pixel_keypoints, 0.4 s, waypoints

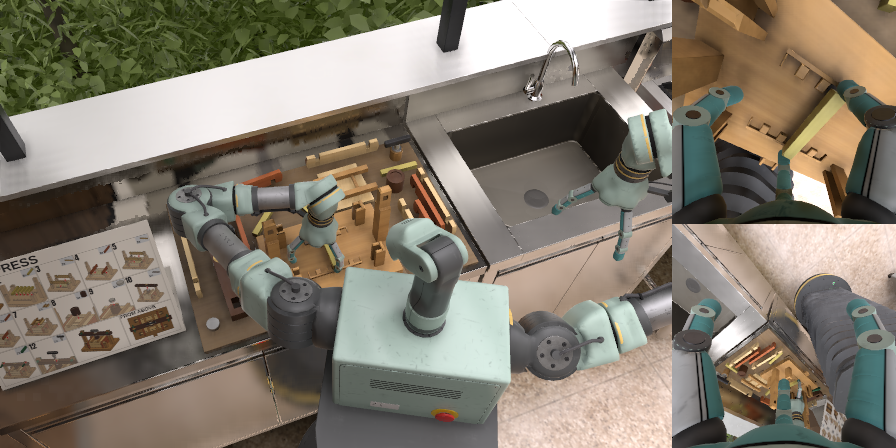R 518 -8 1197, -1 57 82, -74 55 -39, 142, tips 0 -82 147, 71 41 147, -71 41 147. L -49 70 1513, -9 56 82, 15 -81 57, 116, tips 0 72 147, 51 -29 147, -58 -34 146. Base. Camera 1352, 0 -57 -82

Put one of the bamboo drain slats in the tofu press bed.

R784435500 L482500506483513502475572508t500496501i500500500m504506501 B500500500
